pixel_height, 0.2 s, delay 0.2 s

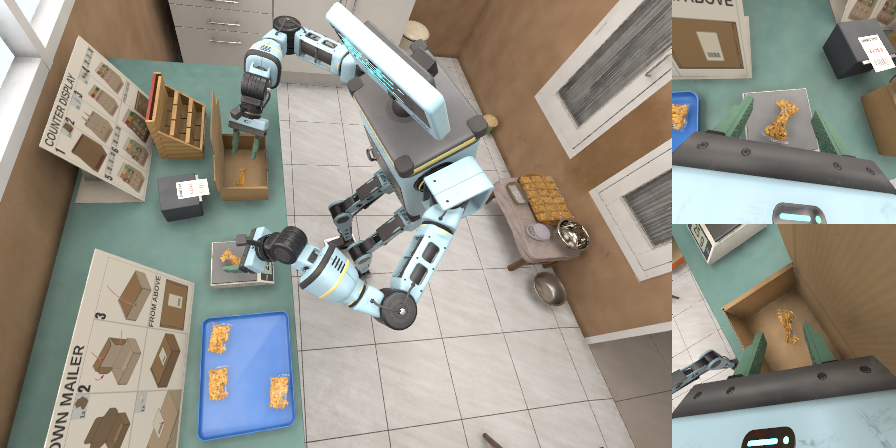R -141 872 705, -13 82 -56, -98 -1 21, 52. L -124 873 353, -70 70 13, 18 0 98, 82. Base. Camera 987, 16 87 47, 98 -18 0

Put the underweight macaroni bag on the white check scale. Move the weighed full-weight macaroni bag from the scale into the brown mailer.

R260164116497514502557 L228278113500459500499 B500500500
